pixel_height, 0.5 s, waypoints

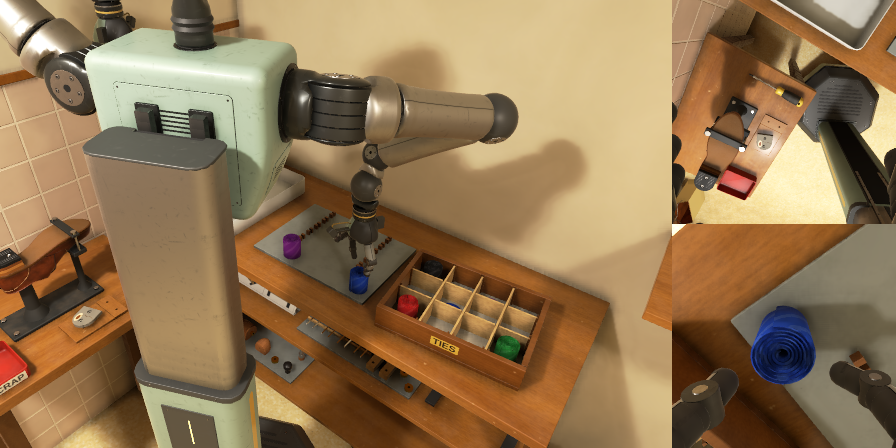R 96 847 1018, 1 100 -2, -40 2 92, 58, tips 0 -39 145, 23 103 129, 0 37 147, -23 103 129. L -512 444 1219, 0 100 0, 98 0 -22, 126, tips 0 76 145, 23 -74 147, 0 -74 147, -23 -74 147. Base. Camera 951, 2 58 81, 100 -4 0

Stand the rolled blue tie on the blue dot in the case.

R359270072500500499507t500497500i500500500m500503500r500500500 L123078507500500500500 B500500500
